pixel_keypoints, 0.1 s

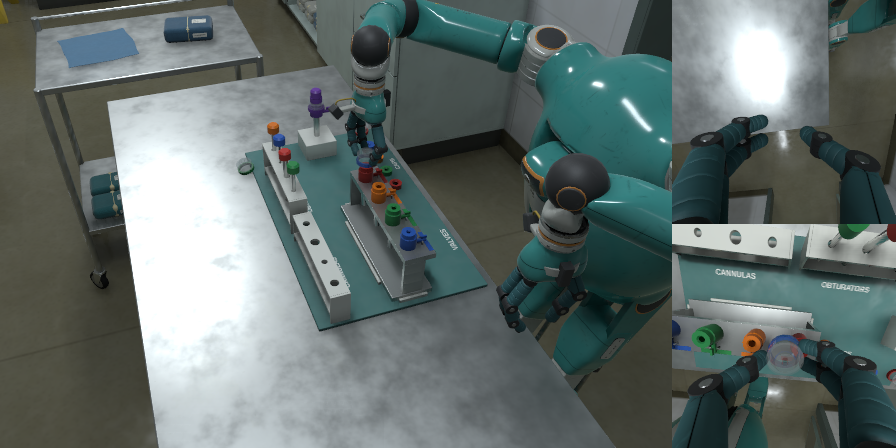R 63 -144 1306, 0 76 65, -48 -57 67, 32, tips 0 -25 145, 12 24 146, -12 24 146. L 284 130 910, -1 76 65, 99 -9 11, 34, tips 0 26 145, 12 -25 147, -12 -25 146. Base. Camera 945, 0 -76 -65

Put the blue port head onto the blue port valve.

R539327482543411489529400477t500511496i500491497m500491497 L716543500714632499681637500i500500500m500500500 B500500500
